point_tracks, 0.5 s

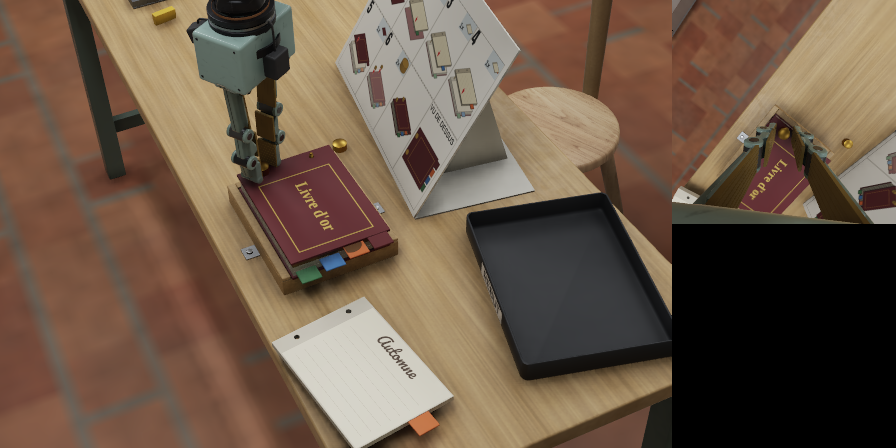R -111 -96 1639, 5 73 68, 56 -59 59, 32. Camera 1130, -5 -73 -68
0: (250.6, 90.8, 1.557)
1: (248.3, 167.0, 1.624)
2: (269.5, 147.4, 1.654)

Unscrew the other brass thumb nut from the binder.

0: (250.6, 90.9, 1.557)
1: (241.4, 159.7, 1.637)
2: (276.6, 154.8, 1.641)
